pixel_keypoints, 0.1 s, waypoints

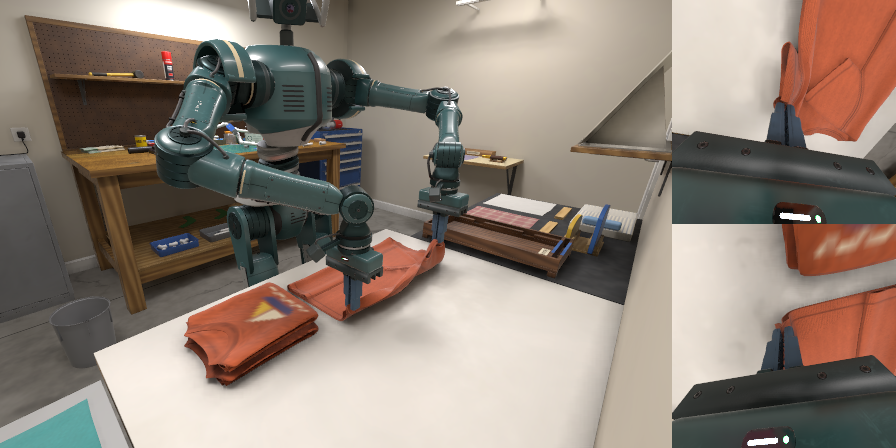R 34 160 657, 0 94 34, -71 -24 66, 4. L 264 34 825, 0 94 35, -71 -25 66, 2. Base. Camera 430, 1 -94 -35

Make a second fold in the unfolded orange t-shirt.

R511528515516611509509606503 L599441512590506509596509516 B501500500
